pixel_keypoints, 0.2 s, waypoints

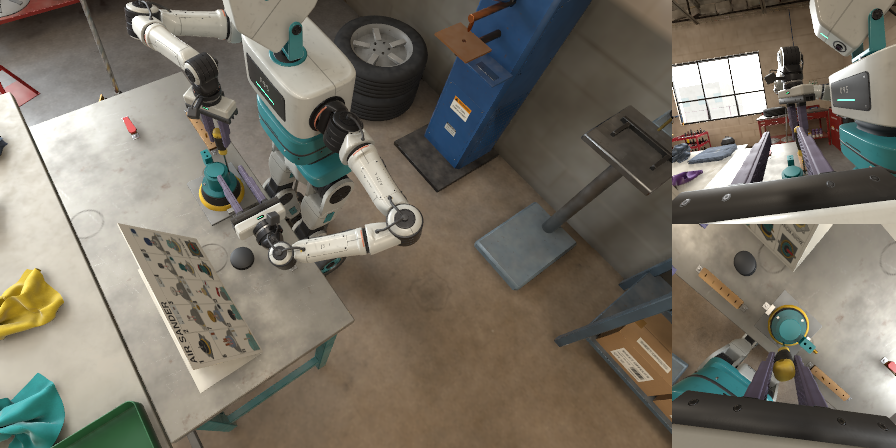R -340 -248 1189, -8 46 88, -92 -37 11, 33. L -271 -125 1055, -55 -78 29, 83 -46 32, 48. Base. Camera 1203, 8 -46 -88

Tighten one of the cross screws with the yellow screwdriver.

R376329500387374501381371498 L418480500 B500500500
